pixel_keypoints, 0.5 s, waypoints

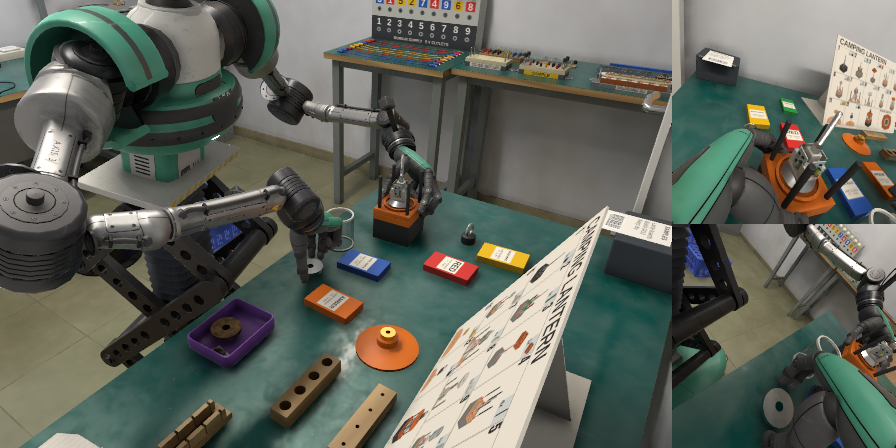R -46 70 934, 2 86 52, 25 -50 83, 57, tips 15 11 124, 23 83 126, 6 83 125, -10 40 66, -21 39 59. L 131 -39 1035, -42 85 -33, -86 -25 44, 71, tips 15 -5 125, 24 -91 126, 6 -91 125, -10 -43 56, -22 -42 51. Base. Camera 561, -1 -86 -52

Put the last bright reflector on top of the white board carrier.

R471471502468574510478545494t500509500i500493500m500493500r500500500l500500500 L586397500547462497582476503t500476498i499512501m500512498r500501500l501501501 B500500500
